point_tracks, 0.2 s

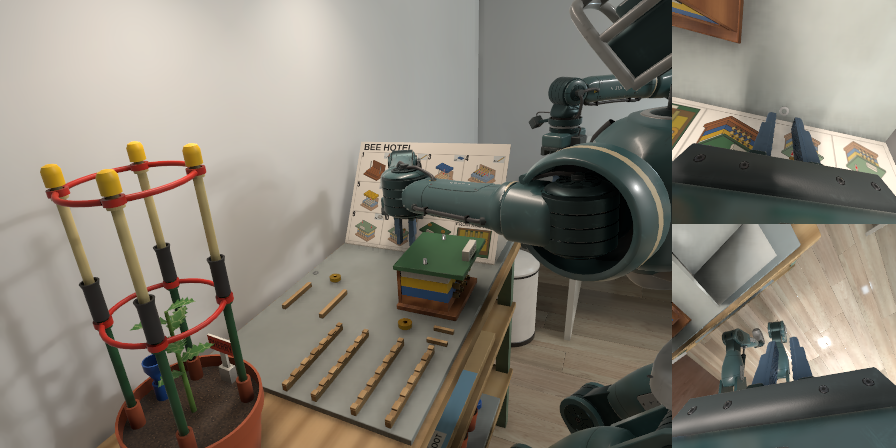R 535 -101 1101, 10 93 36, 79 -30 54, 18. L 184 42 1211, 10 92 38, -87 -11 49, 23. Base. Camera 566, -11 -92 -37
0: (563.4, 130.3, 1.057)
1: (555.1, 182.5, 1.091)
2: (563.4, 178.6, 1.111)
10: (403.2, 195.7, 1.166)
11: (397.3, 237.9, 1.221)
12: (412.8, 239.9, 1.200)
base: (0.000, 0.000, 0.000)

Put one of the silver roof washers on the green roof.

0: (563.3, 130.3, 1.057)
1: (555.1, 182.5, 1.091)
2: (563.4, 178.6, 1.111)
10: (403.7, 205.0, 1.175)
11: (397.8, 246.4, 1.231)
12: (413.2, 248.6, 1.209)
